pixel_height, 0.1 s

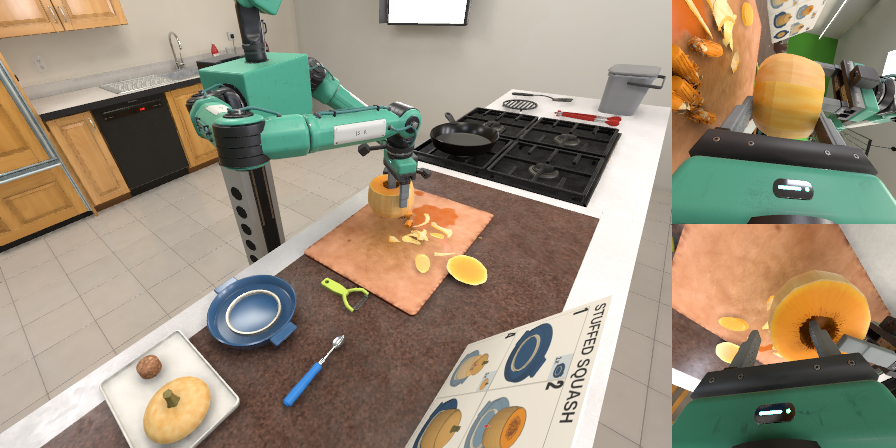R 141 470 760, 1 100 0, -22 0 98, 72. L 140 500 843, -30 3 -95, -1 -100 -2, 85. Base. Camera 618, -4 59 81, 100 6 0

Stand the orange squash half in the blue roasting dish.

R396199133500500500500 L392188120498500500476 B500500500
